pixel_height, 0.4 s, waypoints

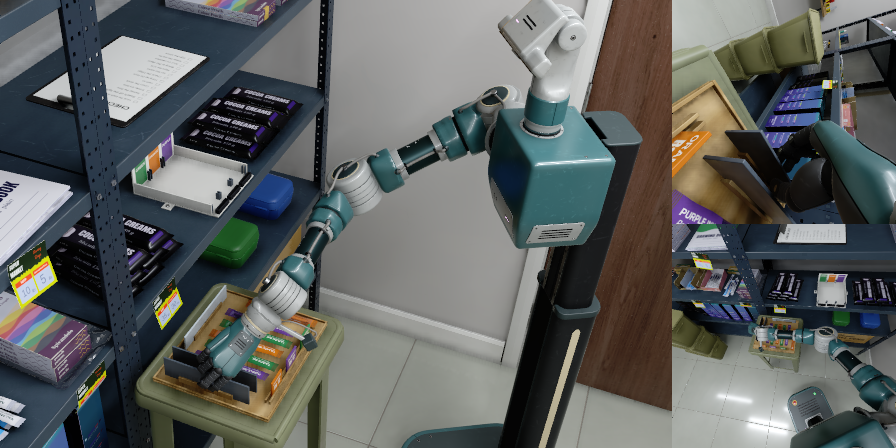R -180 1269 1147, -53 82 22, -38 0 -92, 15, tips 15 32 124, 24 62 125, 6 62 126, -10 40 66, -22 39 60. Base. Camera 1536, 3 61 79, 100 -5 0

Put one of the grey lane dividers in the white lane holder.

R211376267500500500489t500505500i500495500m500493500r500501500l500500500 B500500500
